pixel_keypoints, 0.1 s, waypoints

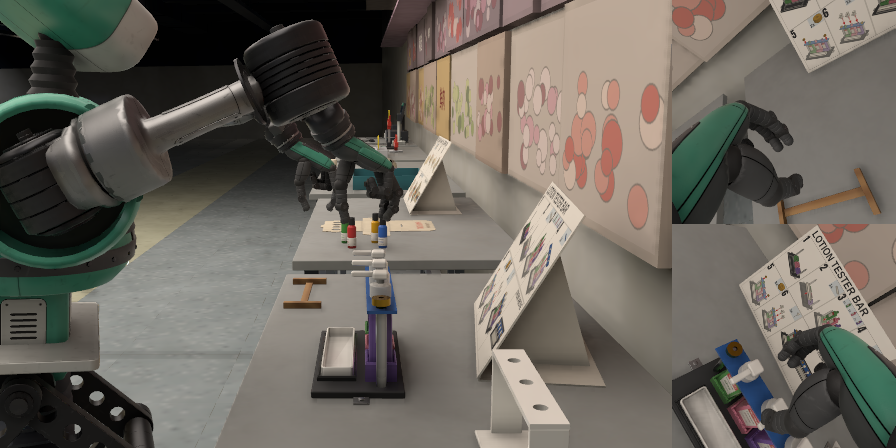R 49 -17 1246, 1 98 17, 89 -9 44, 59, tips 15 10 124, 23 84 125, 6 84 125, -10 40 66, -21 39 59. L -38 -41 1577, 1 98 17, -100 3 -10, 34, tips 15 -22 124, 23 -71 125, 6 -71 125, -10 -41 66, -22 -40 59. Base. Camera 1297, -1 -98 -17

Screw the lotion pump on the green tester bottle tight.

R513361470493474470533469470t500500500i500500500m500500500r500500499l500500499 L481384499469469499494468499t500500500i500501500m500499500r500500500l500500499 B500500500
